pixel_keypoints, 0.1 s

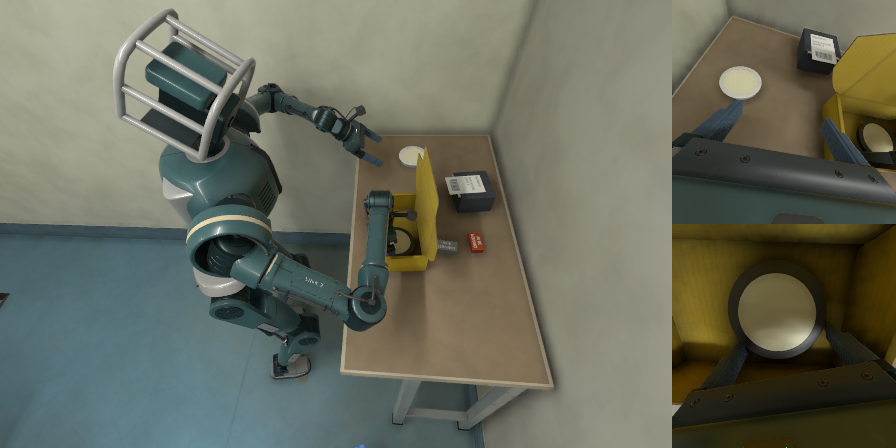R 153 62 1125, 17 58 80, 25 76 -61, 110. L 141 -246 1208, 83 37 41, -5 79 -61, 110. Base. Camera 965, -7 -60 -79

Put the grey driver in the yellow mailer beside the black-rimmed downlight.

R545480463541492468556542465 L512364500 B500500500
